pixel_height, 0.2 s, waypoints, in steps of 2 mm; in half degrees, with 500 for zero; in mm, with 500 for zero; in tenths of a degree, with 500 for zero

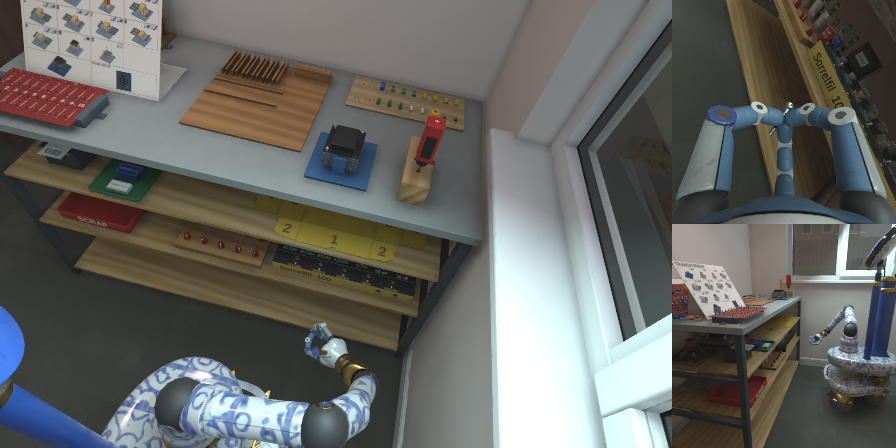R 54 1203 525, -57 36 74, 73 -19 66, 1, tips 0 -10 132, 6 5 132, -6 5 133. Base. Camera 1628, 8 78 62, 99 -10 0

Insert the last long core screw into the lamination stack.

R316330228508511516499t500503498i496497497m504496496 B500500500
